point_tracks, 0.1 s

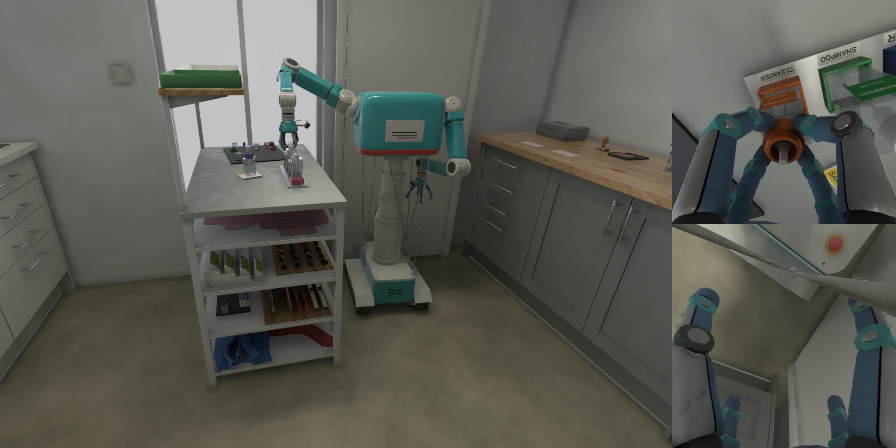R 504 -162 2230, -2 91 41, 8 -41 91, 126, tips 0 -73 123, 72 0 123, 0 72 123, -72 0 123. L -218 -354 1714, -2 91 42, 67 32 -67, 27, tips 0 19 121, 20 0 122, 0 -20 122, -20 0 122. Base. Camera 1356, 2 -91 -42
0: (420.5, 177.2, 2.180)
1: (419.9, 200.5, 2.163)
2: (416.8, 192.2, 2.296)
3: (0.000, -0.073, 0.123)
4: (0.072, 0.000, 0.123)
5: (0.000, 0.072, 0.123)
6: (-0.072, 0.000, 0.123)
10: (287.3, 120.6, 1.663)
11: (291.1, 148.0, 1.698)
12: (285.2, 146.1, 1.729)
13: (0.000, 0.019, 0.121)
14: (0.020, 0.000, 0.122)
15: (0.000, -0.020, 0.122)
16: (-0.020, 0.000, 0.122)
base: (0.000, 0.000, 0.000)

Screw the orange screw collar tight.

10: (287.2, 120.6, 1.663)
11: (288.5, 147.8, 1.700)
12: (287.8, 146.3, 1.728)
13: (0.000, 0.005, 0.115)
14: (-0.004, 0.000, 0.109)
15: (0.000, 0.002, 0.110)
16: (0.003, 0.000, 0.109)
